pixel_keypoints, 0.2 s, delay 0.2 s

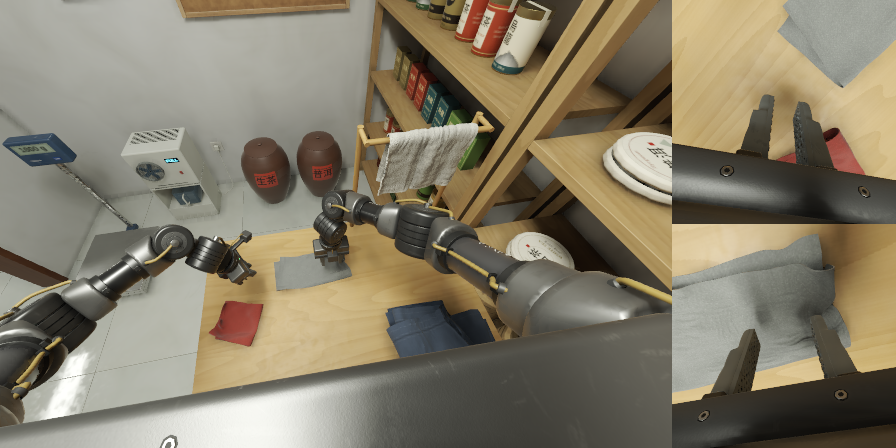R -16 129 866, 0 58 81, 99 -14 9, 48. L -273 145 781, 16 34 93, 65 67 -36, 20. Base. Head -9 54. Camera 1624, 0 -58 -81

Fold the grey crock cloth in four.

R495530516 E499500
